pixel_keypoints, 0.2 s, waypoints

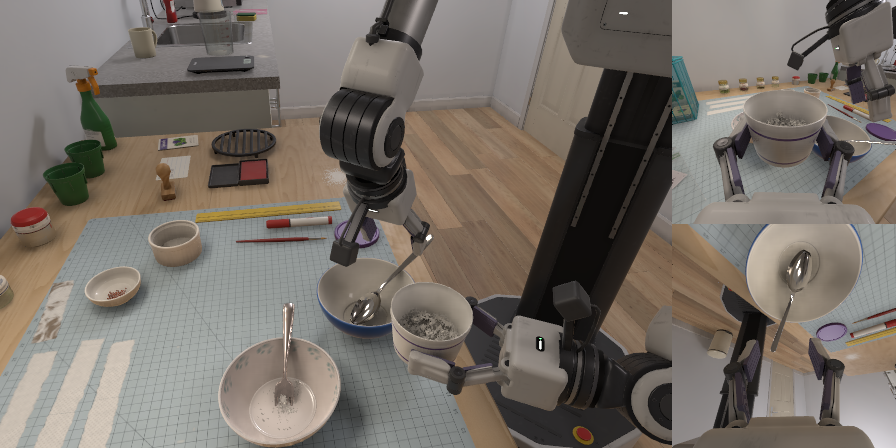R 81 19 606, 25 52 82, -87 -25 42, 63. L 97 116 468, -93 -20 30, 36 -53 77, 76. Camera 514, -1 -82 -57

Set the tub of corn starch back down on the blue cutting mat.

R556414471593513478525504457 L706707500595619491579703509
